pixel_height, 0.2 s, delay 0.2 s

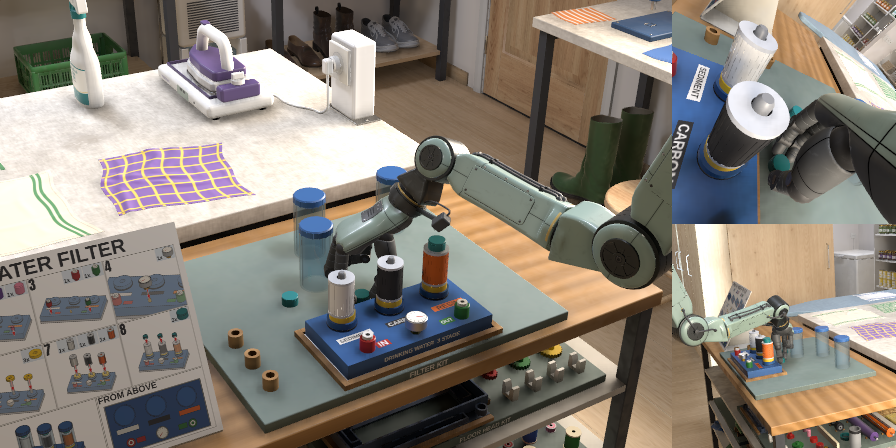R 48 888 1342, 0 100 0, -100 0 -3, 21, tips 20 36 148, 31 75 150, 8 77 149, -13 49 75. Base. Camera 927, 0 49 87, 100 0 0

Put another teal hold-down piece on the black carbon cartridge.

R362286046500500500485t501506498i499497499m500499499r500501496
